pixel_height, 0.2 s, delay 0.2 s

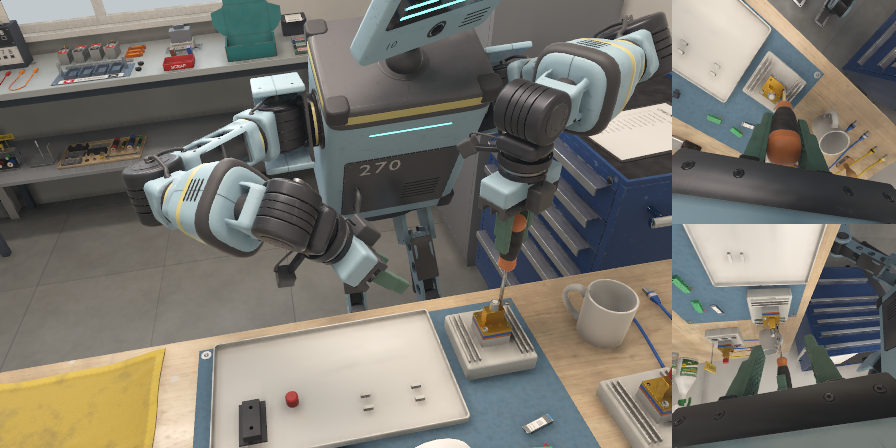R 40 514 543, 60 75 28, -42 0 91, 50. L 228 505 593, 2 100 0, 83 -2 56, 29. Base. Camera 740, -4 61 79, 100 7 0

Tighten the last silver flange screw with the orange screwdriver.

R388271226 L508239232501609502472 B500500500
